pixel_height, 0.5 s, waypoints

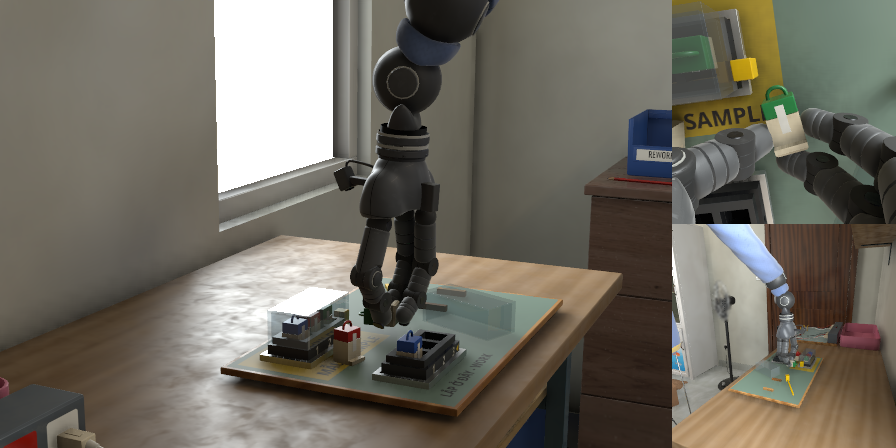R 65 353 1169, -5 100 2, 60 2 80, 9, tips 0 -18 176, 15 20 178, -15 5 177. Camera 406, 0 21 98, 100 0 0

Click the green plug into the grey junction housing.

R381297055502572499491t500506498i500493498m500496498
